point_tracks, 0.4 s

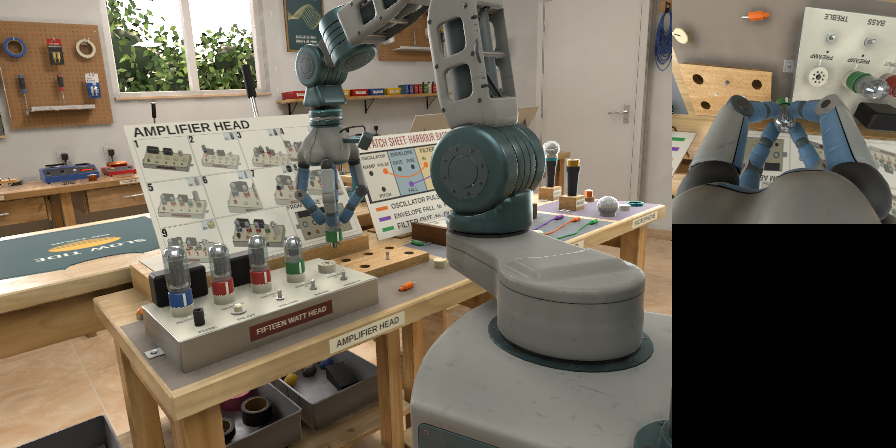R -6 -17 896, 7 97 22, -100 5 7, 23, tips 0 -21 158, 22 0 158, 0 21 158, -20 0 157. Base. Camera 306, -7 -97 -22
0: (327.0, 147.8, 0.869)
1: (343.2, 212.9, 0.894)
2: (319.8, 214.1, 0.897)
3: (0.000, -0.021, 0.158)
4: (0.022, 0.000, 0.158)
5: (0.000, 0.021, 0.158)
6: (-0.020, 0.000, 0.157)
base: (0.000, 0.000, 0.000)

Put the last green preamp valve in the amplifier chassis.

0: (317.5, 144.5, 0.806)
1: (331.3, 214.8, 0.832)
2: (314.8, 216.2, 0.830)
3: (0.000, -0.008, 0.152)
4: (0.003, 0.000, 0.149)
5: (0.000, 0.001, 0.148)
6: (-0.003, 0.000, 0.148)
